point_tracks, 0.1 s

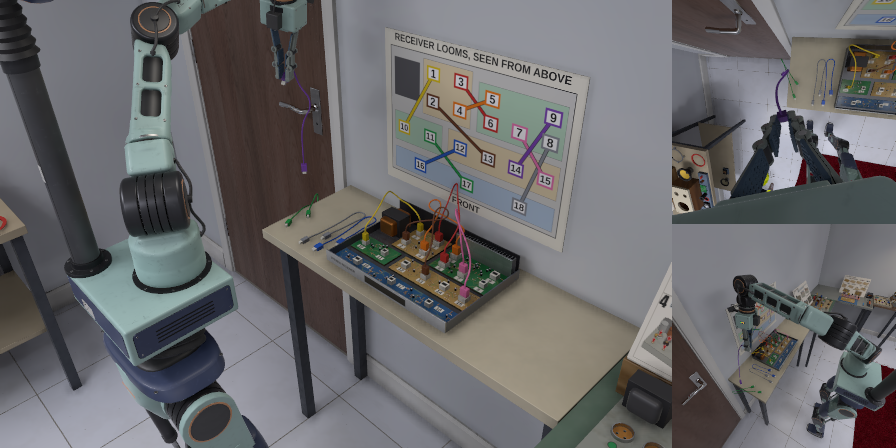R -127 -379 1588, -4 75 66, 87 35 -35, 15. Base. Camera 991, -6 -84 -55
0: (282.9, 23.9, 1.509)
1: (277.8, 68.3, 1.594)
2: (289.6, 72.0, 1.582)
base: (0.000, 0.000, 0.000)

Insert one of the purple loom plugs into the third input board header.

0: (275.9, 26.1, 1.476)
1: (276.0, 73.7, 1.554)
2: (282.4, 75.7, 1.544)
